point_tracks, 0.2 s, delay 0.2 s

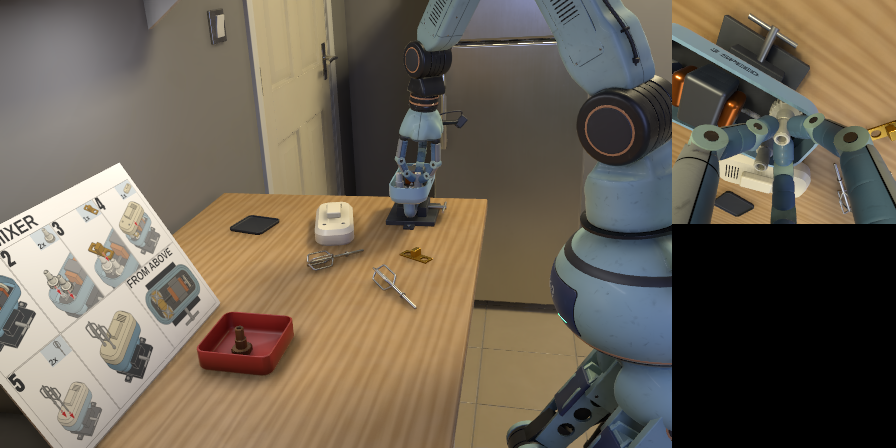R 177 -106 1389, -2 89 46, -26 44 -86, 8, tips 0 -13 146, 11 5 146, -10 5 146. Base. Camera 550, -7 -93 -37
0: (421.2, 120.8, 1.334)
1: (417.8, 171.7, 1.401)
2: (415.8, 176.5, 1.377)
3: (0.000, -0.013, 0.146)
4: (0.011, 0.005, 0.146)
5: (-0.010, 0.005, 0.146)
base: (0.000, 0.000, 0.000)

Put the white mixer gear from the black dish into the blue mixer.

0: (421.2, 121.1, 1.334)
1: (417.9, 171.5, 1.403)
2: (415.6, 177.3, 1.375)
3: (0.000, -0.017, 0.146)
4: (0.014, 0.007, 0.146)
5: (-0.013, 0.007, 0.146)
